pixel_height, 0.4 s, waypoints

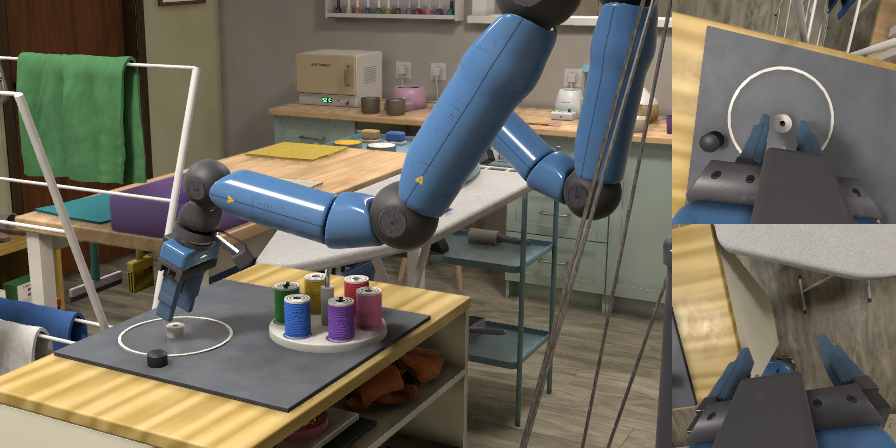R 177 460 2036, -30 94 18, 51 0 86, 94. L -265 544 1626, -30 94 17, 50 0 87, 41. Base. Camera 604, 0 24 97, 100 1 0

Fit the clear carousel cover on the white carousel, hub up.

R428196143 L176323030500500500484 B500500500
